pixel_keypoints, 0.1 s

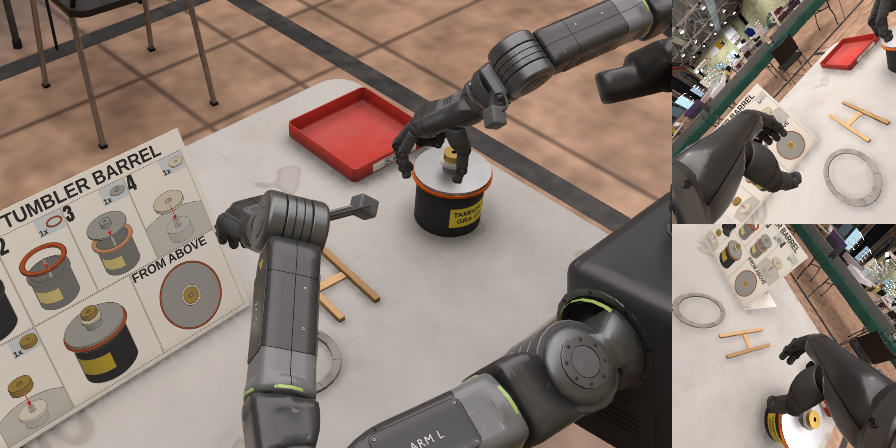R 146 -80 1399, -1 76 65, -97 -18 19, 60, tips 14 9 125, 24 84 125, 6 84 125, -10 40 66, -22 39 59. L -95 46 1213, -9 63 77, 40 73 -55, 60, tips 15 -9 125, 21 -84 126, 4 -84 125, -12 -85 122, -27 -87 109. Base. Camera 1062, 1 -75 -66

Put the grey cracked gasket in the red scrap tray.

R602320500623427500568413500t500500500i500500500m500500500r500500500l501500499 L403492467415621467387549469t500500500i500500500m500500500r500500500l500500500 B500500500
